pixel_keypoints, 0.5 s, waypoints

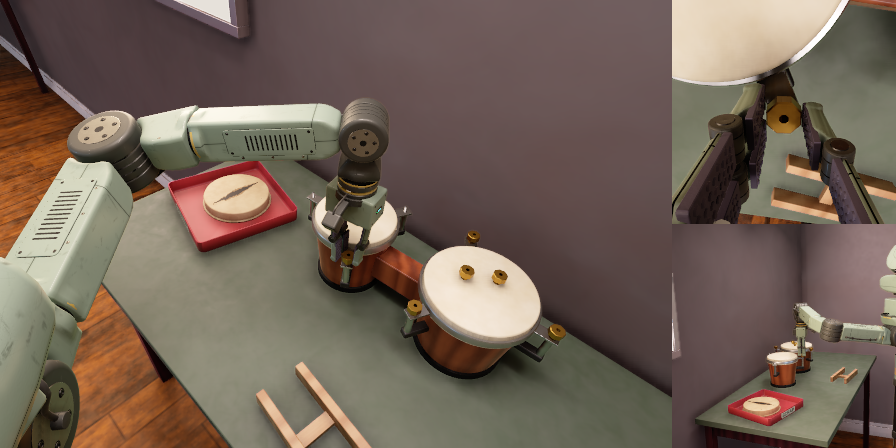R 24 50 717, -7 73 68, 85 40 -35, 25. Base. Camera 697, 7 -73 -68

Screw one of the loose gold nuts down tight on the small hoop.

R518463502499543481525535522 B500500500
